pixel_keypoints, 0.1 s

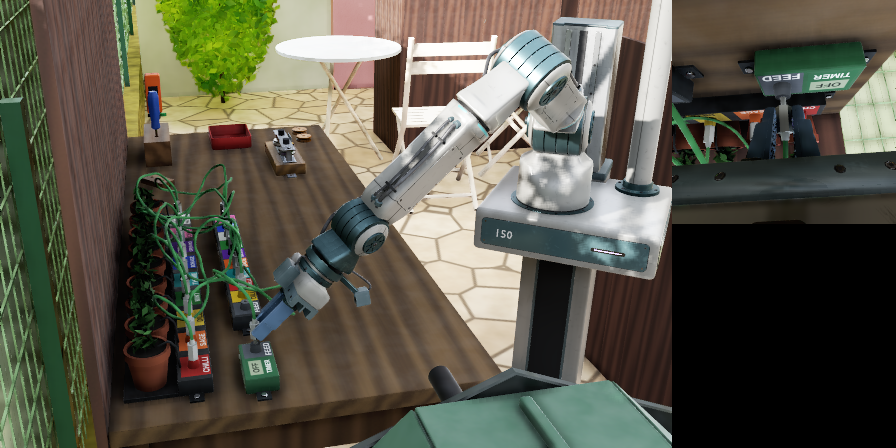R -119 162 1226, -70 70 13, 22 39 -90, 15. Base. Camera 699, 0 -92 -39

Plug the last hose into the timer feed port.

R476578502423653496424662507 B500500500
